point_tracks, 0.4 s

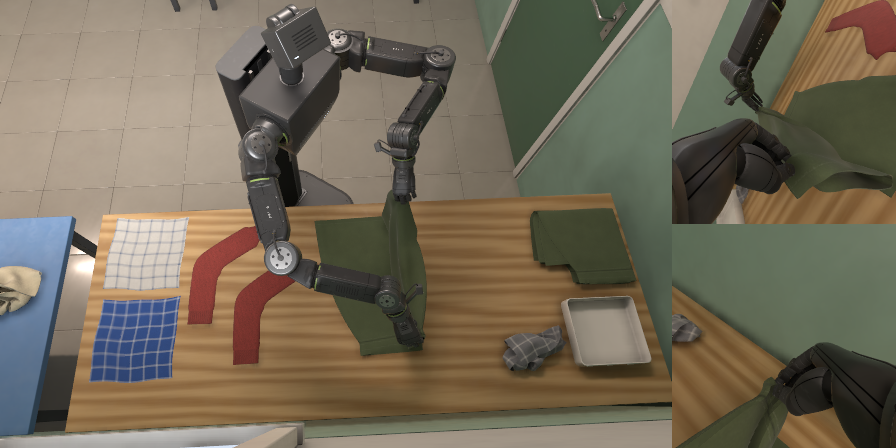R 235 320 1246, 36 34 87, 24 87 -44, 0, tips 16 42 101, 19 52 106, 4 43 103, -10 42 102, -23 43 92. L 200 -87 1299, 26 36 90, 17 -93 33, 0, tips 14 -40 102, 18 -51 106, 3 -49 106, -11 -43 102, -23 -44 92. Base. Camera 2217, 0 -38 -92
0: (407.3, 328.2, 1.141)
1: (415.0, 330.0, 1.250)
2: (417.2, 336.8, 1.241)
3: (0.016, 0.042, 0.101)
4: (0.019, 0.052, 0.106)
5: (0.004, 0.043, 0.103)
6: (-0.010, 0.042, 0.102)
7: (-0.023, 0.043, 0.092)
10: (395.9, 176.0, 1.192)
11: (401.4, 191.2, 1.303)
12: (400.7, 197.2, 1.296)
13: (0.014, -0.040, 0.102)
14: (0.018, -0.051, 0.106)
15: (0.003, -0.049, 0.106)
16: (-0.011, -0.043, 0.102)
17: (-0.023, -0.044, 0.092)
base: (0.000, 0.000, 0.000)

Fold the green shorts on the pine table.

0: (417.3, 327.1, 1.138)
1: (423.4, 329.2, 1.247)
2: (425.7, 336.0, 1.238)
3: (0.018, 0.071, 0.080)
4: (0.017, 0.026, 0.094)
5: (0.004, 0.036, 0.099)
10: (408.9, 174.0, 1.184)
11: (413.4, 189.3, 1.295)
12: (413.0, 195.4, 1.289)
13: (0.019, -0.070, 0.080)
14: (0.016, -0.026, 0.094)
15: (0.004, -0.036, 0.099)
